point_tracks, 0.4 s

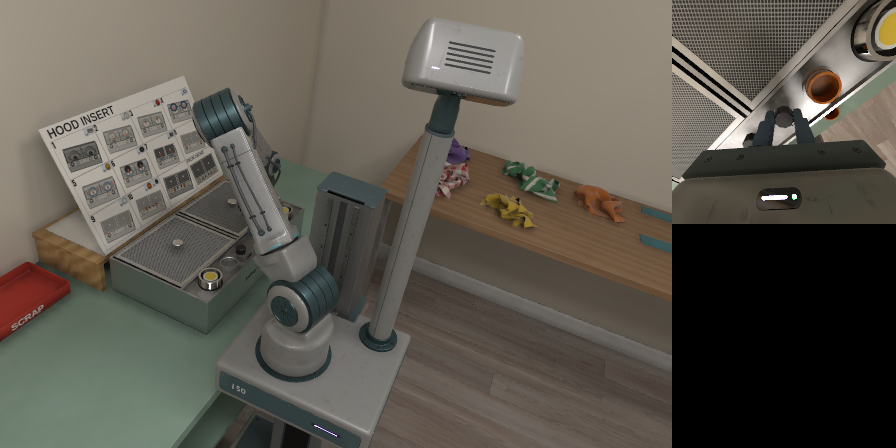R -228 18 1456, -17 82 55, 89 -12 45, 27. Base. Camera 1834, 16 -82 -56
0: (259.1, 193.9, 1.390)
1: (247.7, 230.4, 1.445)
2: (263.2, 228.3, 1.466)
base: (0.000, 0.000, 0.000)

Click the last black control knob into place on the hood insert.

0: (258.7, 197.0, 1.394)
1: (249.0, 233.1, 1.452)
2: (261.3, 231.4, 1.469)
